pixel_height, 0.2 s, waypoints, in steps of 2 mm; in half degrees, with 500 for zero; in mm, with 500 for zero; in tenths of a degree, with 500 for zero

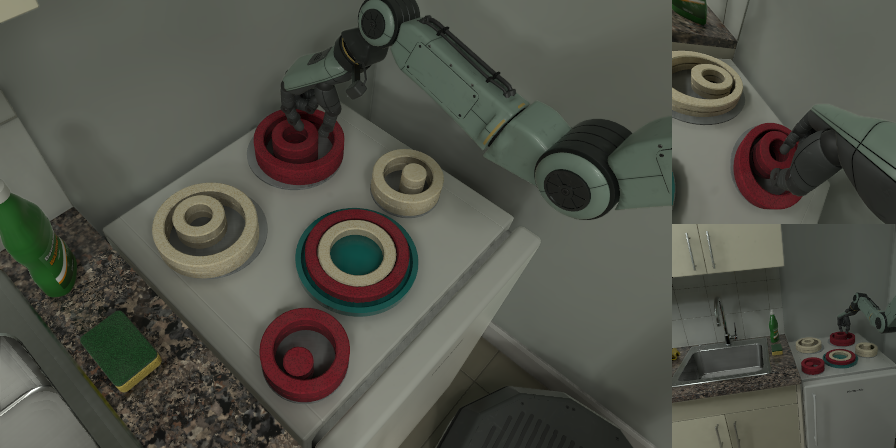R -23 664 694, 3 100 -2, -93 4 38, 15, tips 19 33 148, 20 80 150, 8 52 90, -14 48 79. Base. Camera 1614, 3 81 58, 100 -3 0

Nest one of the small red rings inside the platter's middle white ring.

R310125475501500500501t500500500i500499500m500500500r500500500
